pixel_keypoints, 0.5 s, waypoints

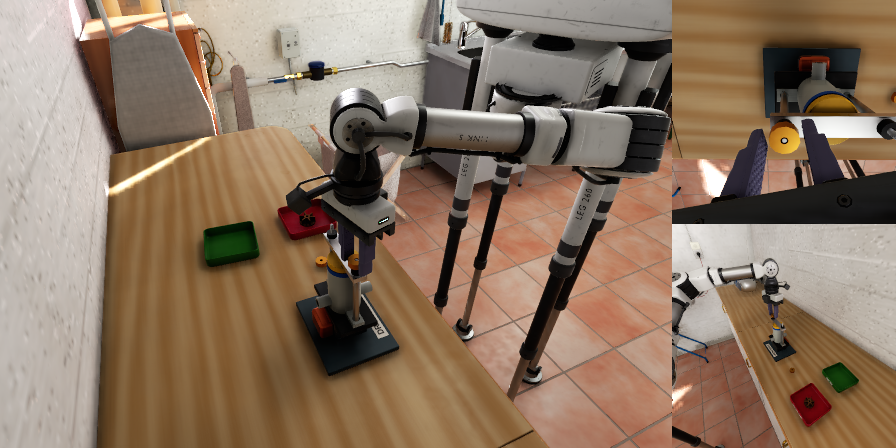R 31 55 633, 3 80 60, -59 -47 66, 34. Base. Camera 1561, -2 -80 -60

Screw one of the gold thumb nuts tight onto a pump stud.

R519453500536548535503555466 B500500500
